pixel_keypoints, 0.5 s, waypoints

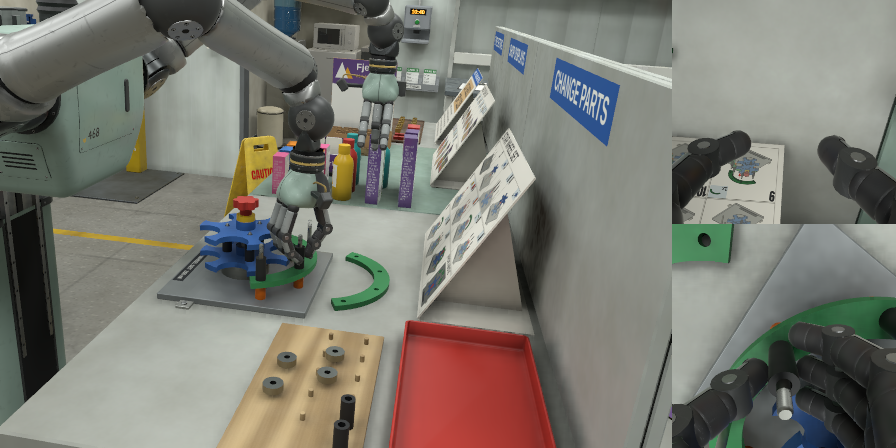R -64 46 1086, -10 95 31, -87 7 -49, 16, tips 0 -18 145, 23 12 146, 0 15 147, -23 14 146. L 90 -186 1366, -6 94 33, 16 -31 94, 41, tips 0 30 145, 23 -102 129, 0 -28 146, -23 -100 131. Base. Camera 495, 6 -94 -34

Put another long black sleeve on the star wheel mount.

R469439500475536502451539498t500495500i500508501m500506499r500508501 L544292500541370502538378498t500500500i500501500m500500500r500497497
